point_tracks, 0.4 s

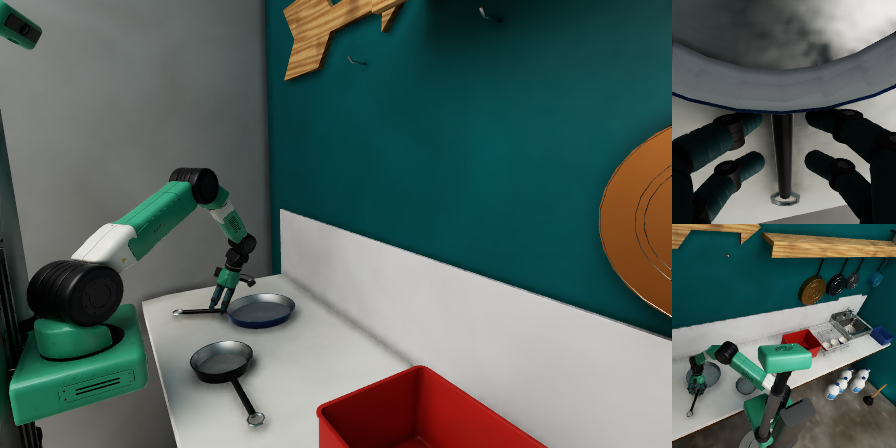R -411 290 1284, -37 92 16, 5 19 -98, 29, tips 18 -22 147, 18 23 146, -18 23 146, -18 -23 146. Camera 572, 1 -98 -20
0: (229.1, 275.0, 1.264)
1: (220.1, 302.6, 1.308)
2: (216.4, 308.4, 1.260)
3: (0.018, -0.022, 0.147)
4: (0.018, 0.023, 0.146)
5: (-0.018, 0.023, 0.146)
6: (-0.018, -0.023, 0.146)

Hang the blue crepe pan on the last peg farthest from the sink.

0: (229.4, 278.9, 1.267)
1: (219.6, 307.6, 1.300)
2: (217.6, 310.7, 1.275)
3: (0.018, -0.014, 0.147)
4: (0.018, 0.015, 0.146)
5: (-0.018, 0.015, 0.146)
6: (-0.018, -0.015, 0.146)
